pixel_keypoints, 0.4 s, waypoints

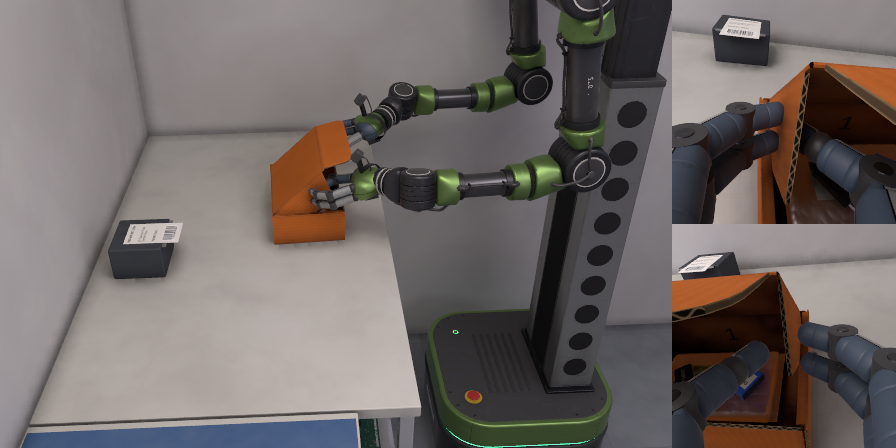R -26 -199 1722, -93 35 -5, -23 -49 84, 20, tips 0 -19 145, 12 18 146, -12 18 146. L -45 -67 1536, -96 20 18, 3 -58 82, 0, tips 0 7 142, 12 -7 142, -12 -9 145. Base. Camera 892, -2 -84 -54

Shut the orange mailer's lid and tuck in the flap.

R537301503496343501493331524t500478500i500522501m500522500 L532437501479451501478458501t500485492i500518491m500510495 B500500500
